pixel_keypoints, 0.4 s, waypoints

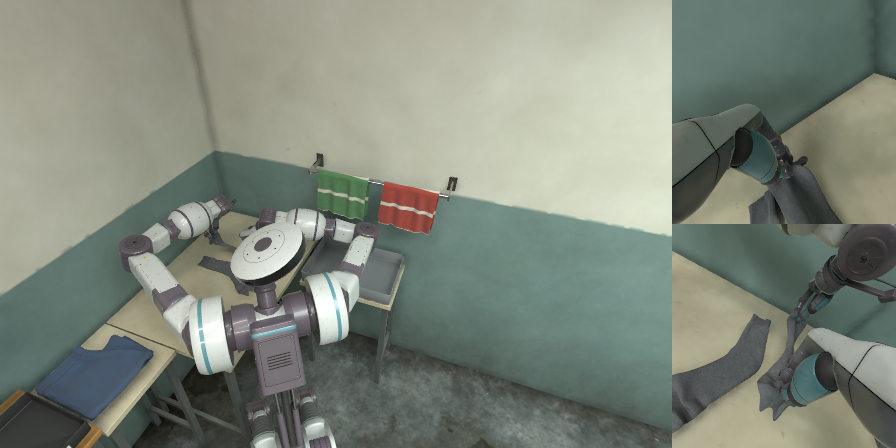R -414 132 1834, -1 81 59, -84 -32 43, 0, tips 21 49 154, 30 61 155, 6 60 155. L -643 53 1936, -1 80 60, 92 23 -30, 0, tips 21 -45 155, 30 -63 155, 5 -62 155. Base. Camera 2093, 1 -80 -59

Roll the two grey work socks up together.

R412509499417540499414538499t502512496i499494498m500497499 L372486499378514499375513499t501485496i500509497m500502499 B500500500
